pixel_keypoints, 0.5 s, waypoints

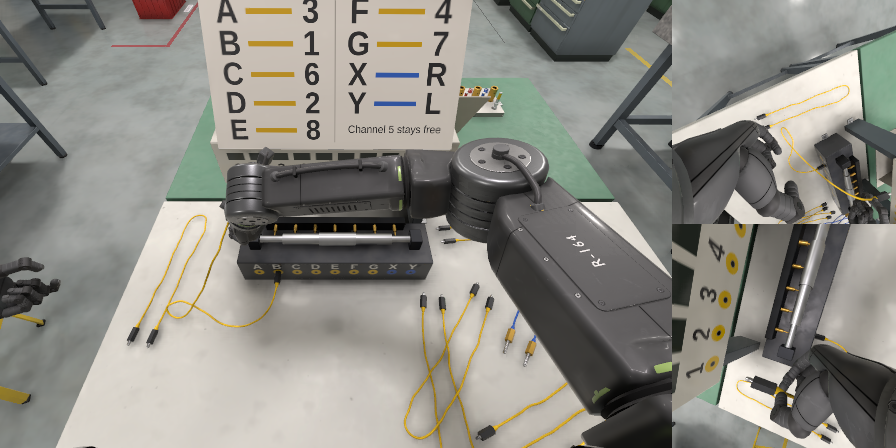R -200 -21 596, -78 -17 61, 42 58 70, 0, tips 14 29 91, 16 43 92, 6 38 53, -8 36 47, -18 35 43. L -440 79 490, 92 -19 35, 18 -59 -79, 23, tips 13 -15 90, 14 -64 91, 5 -36 63, -8 -34 56, -18 -33 50. Base. Head 0 53. Camera 675, 0 -61 -80

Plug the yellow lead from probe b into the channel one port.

R439488544393470527400478528t501507497i502493495r500500500l500500500 L128604501212565505225582497t501500500i500500500m500500500r500500499l500500500 B500500500
